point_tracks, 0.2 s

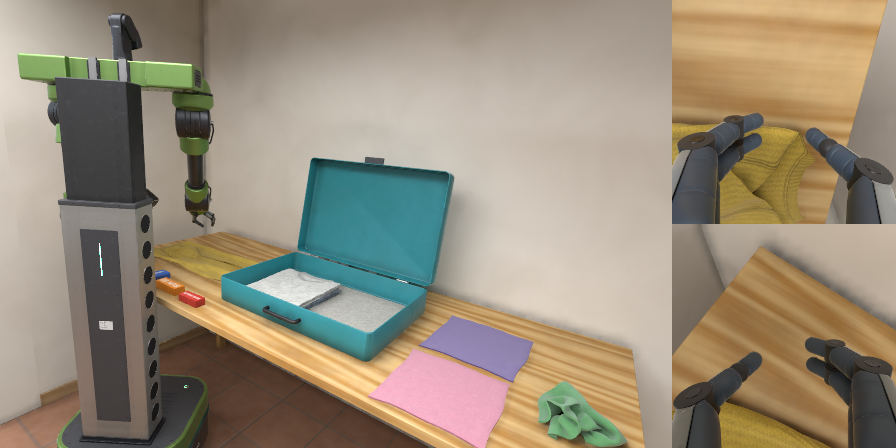R -727 0 2143, 23 68 69, 97 -21 -12, 44, tips 0 -31 145, 12 30 146, -12 30 147. L -962 87 1884, -6 98 21, -80 -17 57, 43, tips 0 31 146, 12 -29 147, -12 -30 147. Base. Camera 636, 6 -97 -23
0: (195.8, 207.8, 2.060)
1: (200.8, 224.1, 2.147)
2: (211.4, 221.8, 2.139)
3: (0.000, -0.031, 0.145)
4: (0.012, 0.030, 0.146)
5: (-0.012, 0.030, 0.147)
10: (139.8, 216.9, 1.860)
11: (137.7, 239.4, 1.902)
12: (144.2, 241.9, 1.866)
13: (0.000, 0.031, 0.146)
14: (0.012, -0.029, 0.147)
15: (-0.012, -0.030, 0.147)
base: (0.000, 0.000, 0.000)

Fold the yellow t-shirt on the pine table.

0: (193.4, 208.2, 2.065)
1: (196.8, 225.9, 2.142)
2: (207.0, 225.2, 2.128)
10: (141.5, 216.2, 1.870)
11: (139.4, 238.5, 1.914)
12: (146.0, 241.1, 1.878)
14: (0.012, -0.030, 0.147)
